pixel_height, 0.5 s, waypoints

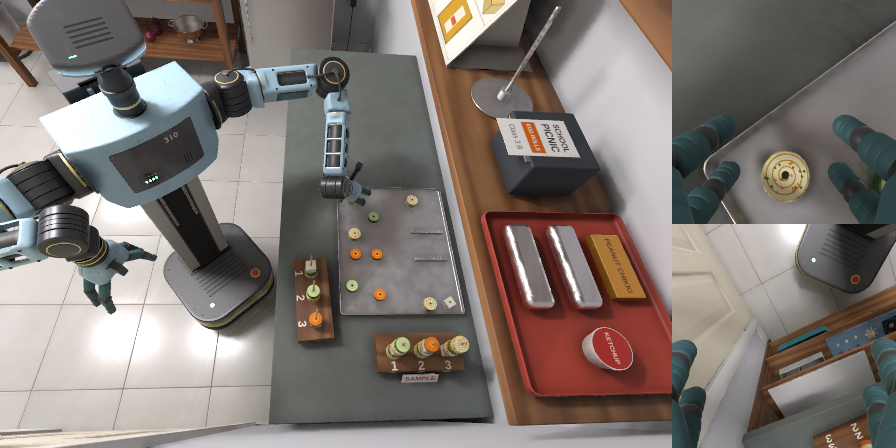R -398 754 262, 0 100 0, 41 0 91, 112, tips 19 -66 131, 19 66 131, -19 66 131, -19 -66 131. L 149 968 676, 39 76 51, 80 0 -61, 64, tips 19 40 132, 19 -40 131, -19 -40 131, -19 40 131. Base. Camera 1027, 7 87 48, 100 -8 0

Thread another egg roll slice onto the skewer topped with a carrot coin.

R124278273500500500500i500500500m500500500r500500500 L354193035500500500478t500489500i500512500m500512500r500488500 B500500500
